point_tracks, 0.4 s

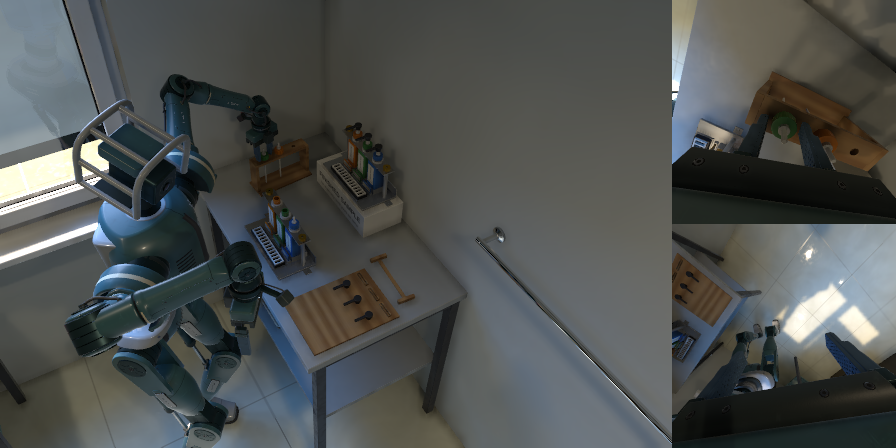R -178 215 1349, -1 69 72, -11 72 -69, 110. L -260 -252 2305, -1 69 72, 69 -52 50, 44. Base. Camera 1640, 1 -69 -72
0: (245.6, 289.7, 1.263)
1: (256.7, 300.2, 1.394)
2: (244.4, 351.1, 1.304)
10: (260.4, 126.7, 2.218)
11: (269.5, 149.2, 2.321)
12: (256.3, 157.4, 2.289)
base: (0.000, 0.000, 0.000)

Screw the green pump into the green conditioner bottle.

0: (245.6, 289.8, 1.263)
1: (256.7, 300.3, 1.394)
2: (244.4, 351.2, 1.304)
10: (260.3, 127.4, 2.220)
11: (267.0, 151.3, 2.317)
12: (258.6, 156.5, 2.296)
